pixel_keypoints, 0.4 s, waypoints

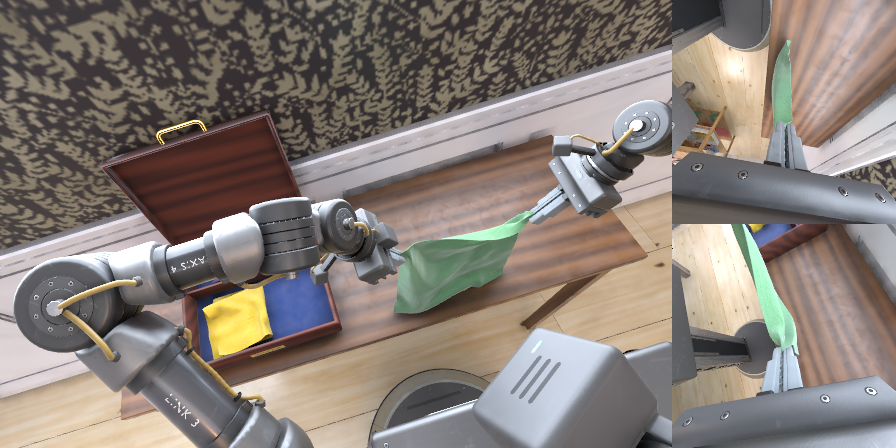R 368 -15 667, -38 57 73, -9 -81 58, 2. L 109 61 659, 60 27 75, -26 -83 50, 2. Base. Camera 883, -15 -49 -86

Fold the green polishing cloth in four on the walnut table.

R741405549689477541684461545 L517504550551519545555538542
